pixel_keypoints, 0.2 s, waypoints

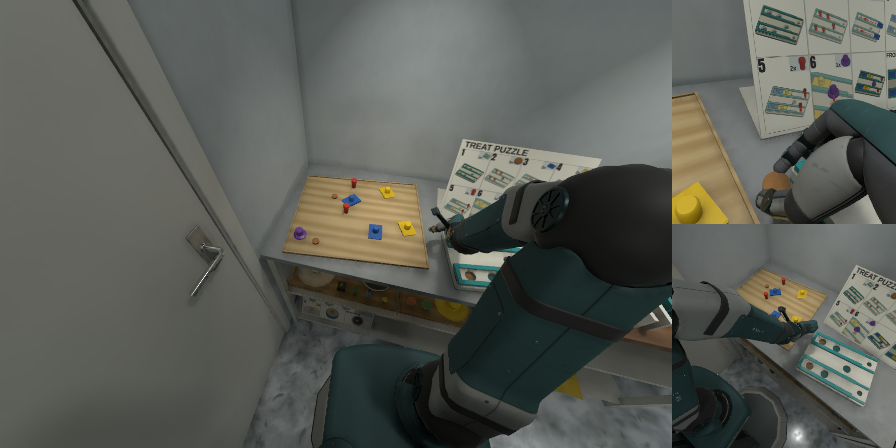R 343 10 765, -29 16 94, 86 -39 33, 11, tips 16 28 124, 15 63 125, 6 45 63. Base. Camera 678, 0 -65 -76

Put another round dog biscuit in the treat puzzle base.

R648499489614508497619504491t501511497i501490497m500500500 B500500500
